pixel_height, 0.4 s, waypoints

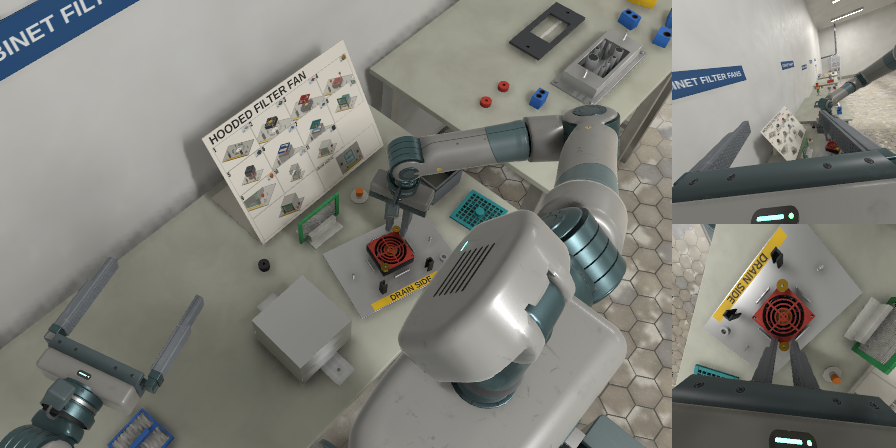R 131 1220 748, 0 100 1, -89 0 45, 24. L -266 794 389, 38 7 92, 92 9 -39, 128. Camera 1273, -1 85 53, 100 1 0

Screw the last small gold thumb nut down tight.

R396226053500599500489 L152286478500500500500
